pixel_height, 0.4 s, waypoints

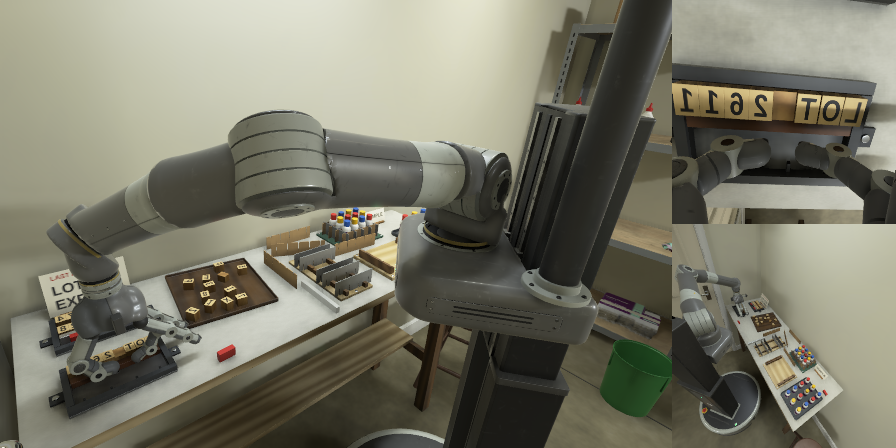R -371 549 544, 4 100 4, 73 -6 68, 21, tips 0 -24 158, 30 121 160, 0 20 160, -30 124 158. Base. Camera 571, 2 39 92, 100 -6 0

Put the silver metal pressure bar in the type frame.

R161333064500447500487t500501500i500504496m500496499r500501500 B500500500
